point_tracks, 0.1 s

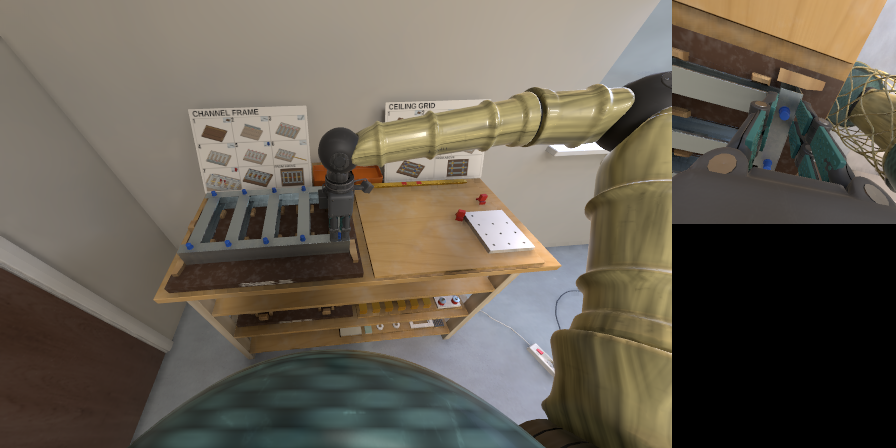R 8 17 608, 0 70 72, 9 71 -69, 26. Base. Head 0 46. Camera 553, 0 -70 -72
0: (338.4, 194.2, 0.522)
1: (337.0, 223.0, 0.624)
2: (338.7, 235.5, 0.592)
base: (0.000, 0.000, 0.000)
head: (0.000, 0.800)

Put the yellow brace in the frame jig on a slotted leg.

0: (344.7, 184.0, 0.517)
1: (342.4, 214.7, 0.619)
2: (344.4, 226.9, 0.587)
